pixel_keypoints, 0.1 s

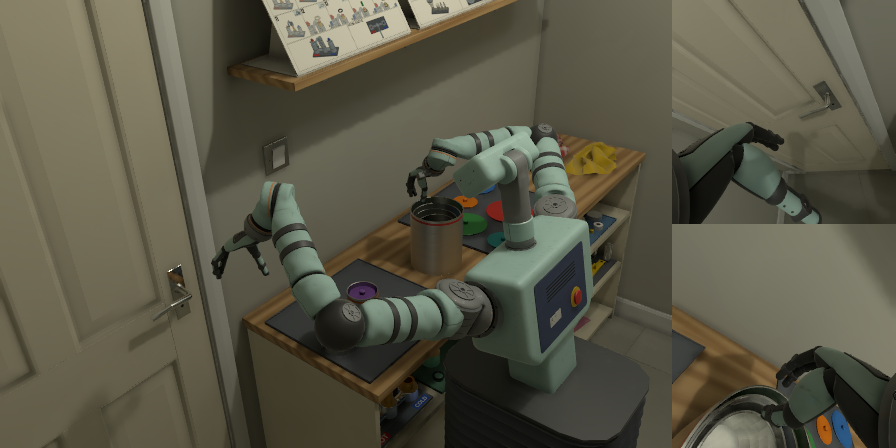R 242 -82 2002, 3 86 50, -49 -43 76, 34, tips 13 16 105, 20 63 105, 6 63 105. L -201 103 1448, 6 86 50, 99 -1 -10, 81, tips 13 10 103, 18 -89 104, 3 -90 105. Base. Camera 1168, -6 -86 -50

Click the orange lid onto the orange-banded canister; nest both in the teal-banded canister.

R589392520593453518583440522t500500500i500500500m500500500 L398498500429569500383570500 B500500500
